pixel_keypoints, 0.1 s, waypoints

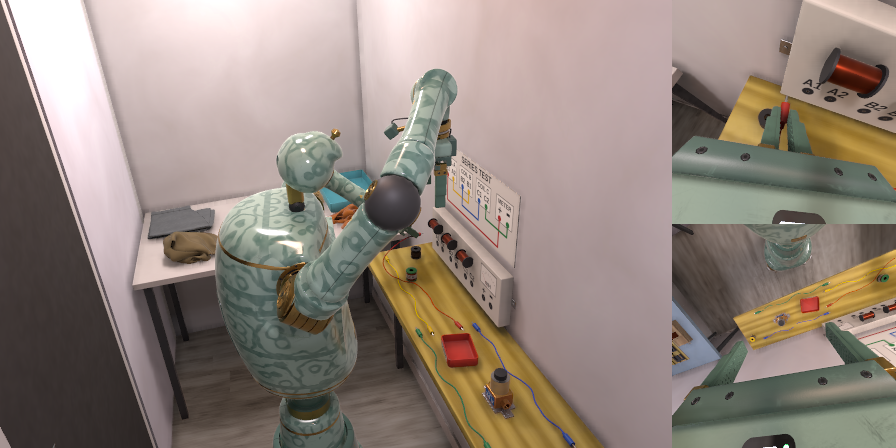R 207 -73 1153, 8 88 46, -8 -46 89, 110. L 282 33 1953, 72 44 54, 36 42 -83, 11. Base. Camera 1072, -8 -88 -46

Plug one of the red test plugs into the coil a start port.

R596367501603467501588430501 L557498500582523499579519495 B500500499
